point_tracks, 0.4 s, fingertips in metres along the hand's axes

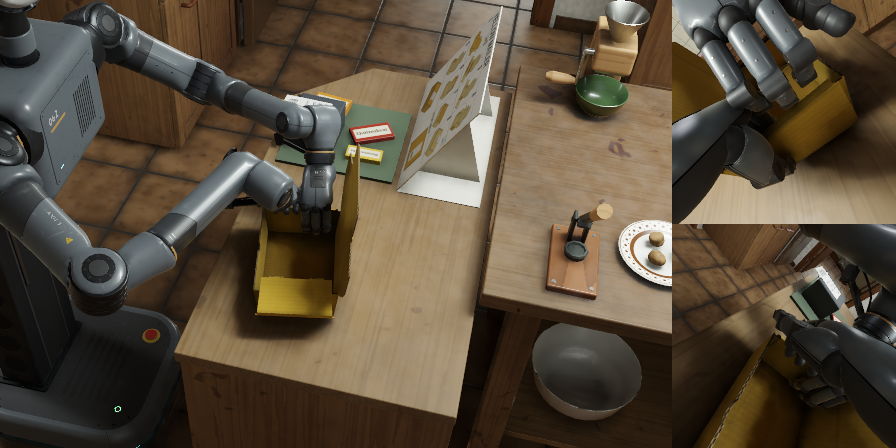R -116 3 1803, 9 73 68, 4 -68 73, 0, tips 67 95 79, 27 81 105, 6 85 111, -16 79 106. L -52 0 1882, 0 71 71, 2 -71 71, 5, tips 17 -38 122, 25 -59 124, 6 -60 124, -14 -60 121. Base. Camera 2179, 4 -70 -72
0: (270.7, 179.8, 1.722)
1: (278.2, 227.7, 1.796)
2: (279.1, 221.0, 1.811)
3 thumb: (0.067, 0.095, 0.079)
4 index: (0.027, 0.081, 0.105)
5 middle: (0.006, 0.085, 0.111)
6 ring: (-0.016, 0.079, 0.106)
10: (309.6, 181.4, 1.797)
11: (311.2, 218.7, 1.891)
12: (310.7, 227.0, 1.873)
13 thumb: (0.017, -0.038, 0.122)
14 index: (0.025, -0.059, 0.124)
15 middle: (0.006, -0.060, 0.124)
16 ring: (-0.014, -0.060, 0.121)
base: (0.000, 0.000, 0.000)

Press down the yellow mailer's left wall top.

0: (270.4, 180.4, 1.721)
1: (278.0, 228.2, 1.795)
2: (278.8, 221.5, 1.810)
4 index: (0.027, 0.082, 0.105)
5 middle: (0.006, 0.084, 0.111)
10: (309.7, 182.4, 1.800)
11: (310.9, 220.4, 1.892)
12: (310.5, 227.0, 1.878)
13 thumb: (0.018, -0.044, 0.121)
14 index: (0.025, -0.056, 0.123)
15 middle: (0.006, -0.057, 0.123)
16 ring: (-0.014, -0.059, 0.121)
